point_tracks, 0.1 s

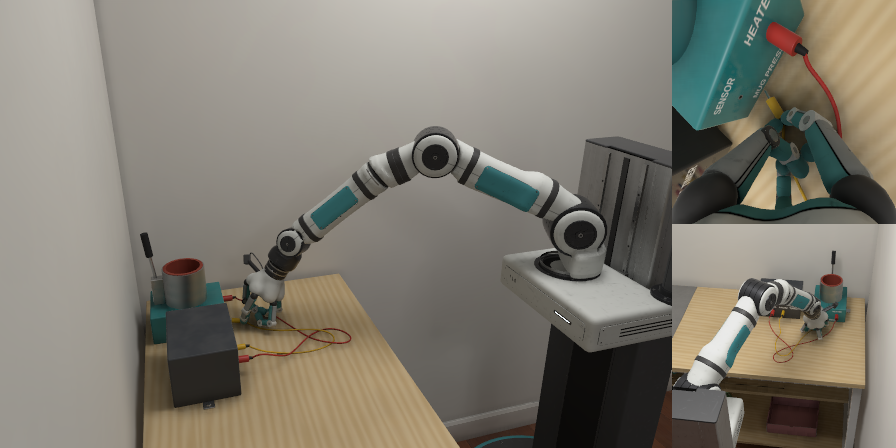R -233 244 1454, -51 80 31, 85 52 7, 39, tips 0 28 100, 8 -3 147, 16 22 108, -16 21 108, -10 -2 148. Base. Camera 773, -1 -93 -37
0: (267.7, 281.2, 1.418)
1: (236.1, 311.0, 1.452)
2: (255.5, 322.3, 1.456)
3: (0.000, 0.028, 0.100)
4: (0.008, -0.003, 0.147)
5: (0.016, 0.022, 0.108)
6: (-0.016, 0.021, 0.108)
7: (-0.010, -0.002, 0.148)
base: (0.000, 0.000, 0.000)

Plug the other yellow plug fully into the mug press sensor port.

0: (267.6, 281.1, 1.417)
1: (236.1, 311.0, 1.452)
2: (255.5, 322.3, 1.456)
4: (-0.008, 0.000, 0.137)
5: (0.016, 0.022, 0.109)
6: (-0.016, 0.022, 0.109)
7: (0.001, -0.003, 0.142)
